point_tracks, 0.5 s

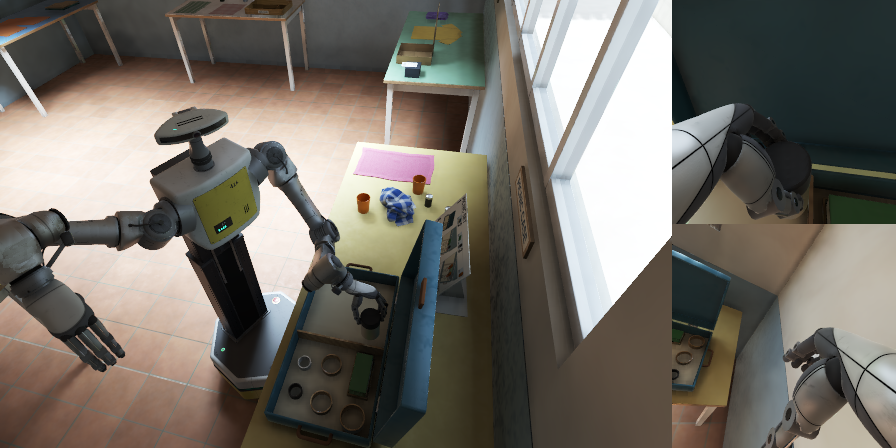R -468 224 758, 5 70 71, 76 44 -48, 104, tips 9 -10 133, 25 112 135, 7 113 135, -11 113 131. L 115 319 1291, 15 95 28, -98 19 -11, 60, tips 12 -13 134, 25 -88 136, 7 -91 135, -11 -85 131. Base. Camera 1326, -5 -70 -71
0: (65.3, 302.8, 0.672)
1: (84.6, 318.8, 0.787)
2: (114.0, 354.8, 0.728)
3: (0.009, -0.010, 0.133)
4: (0.025, 0.112, 0.135)
5: (0.007, 0.113, 0.135)
6: (-0.011, 0.113, 0.131)
10: (364.6, 285.5, 1.258)
11: (357.7, 320.2, 1.287)
12: (380.5, 315.1, 1.296)
13: (0.012, -0.013, 0.134)
14: (0.025, -0.088, 0.136)
15: (0.007, -0.091, 0.135)
16: (-0.011, -0.085, 0.131)
base: (0.000, 0.000, 0.000)

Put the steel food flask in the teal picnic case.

0: (65.2, 302.7, 0.672)
1: (84.5, 318.8, 0.787)
2: (113.9, 354.8, 0.728)
10: (360.9, 319.0, 1.173)
11: (351.6, 353.5, 1.206)
12: (372.2, 353.0, 1.204)
13: (0.013, -0.044, 0.128)
14: (0.024, -0.071, 0.134)
15: (0.007, -0.079, 0.134)
16: (-0.011, -0.082, 0.131)
